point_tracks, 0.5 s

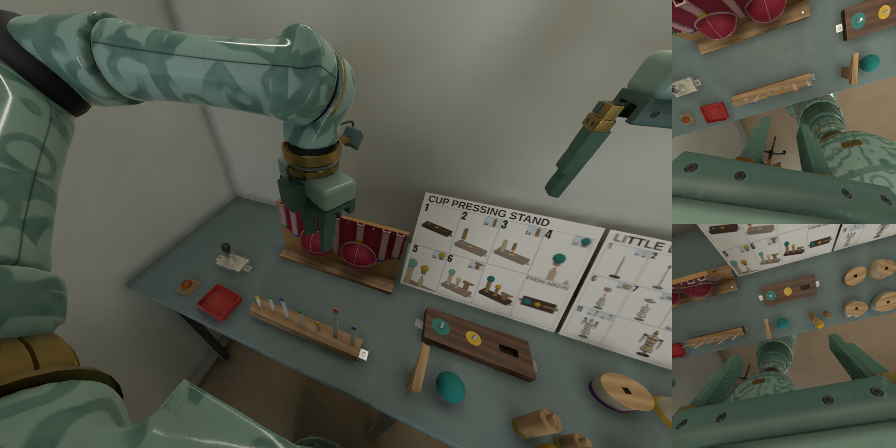R 310 -31 240, 0 74 67, 93 25 -28, 110. L -29 18 360, 0 74 67, 62 53 -58, 35. Base. Head 22 42. Camera 637, 0 -74 -67
0: (769.4, 55.4, 0.160)
1: (551.8, 182.5, 0.258)
2: (708.8, 208.5, 0.222)
10: (312.6, 166.5, 0.280)
11: (327.6, 244.4, 0.344)
12: (307.8, 225.3, 0.376)
base: (0.000, 0.000, 0.000)
head: (0.384, 0.732)

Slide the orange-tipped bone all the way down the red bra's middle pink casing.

0: (769.4, 55.5, 0.160)
1: (551.9, 182.5, 0.259)
2: (708.8, 208.5, 0.222)
10: (327.5, 219.4, 0.317)
11: (333.4, 283.2, 0.378)
12: (324.9, 258.6, 0.417)
head: (0.381, 0.730)
